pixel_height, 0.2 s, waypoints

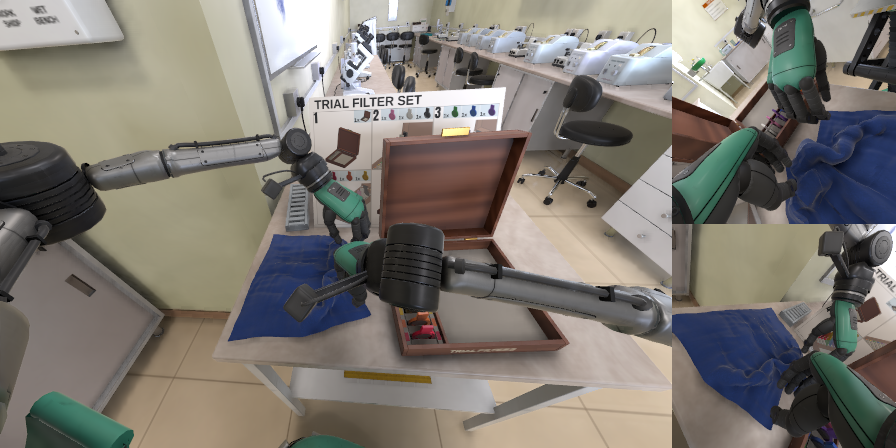R 6 361 216, -1 100 0, -35 -1 94, 24, tips 15 27 124, 21 67 125, 4 67 126, -12 67 122, -28 69 109. L -2 364 343, 0 100 -1, -90 1 43, 16, tips 15 -31 124, 21 -62 125, 4 -63 125, -12 -63 122, -28 -65 109. Base. Head 17 31. Camera 424, -4 67 74, 100 6 0

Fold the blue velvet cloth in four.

R351291061500500500500t500499500i500500500m500500500r500500500l500500500 L344240059501502500500t500500500i500500501m501500500r500500500l500500500 B500500500 E500500
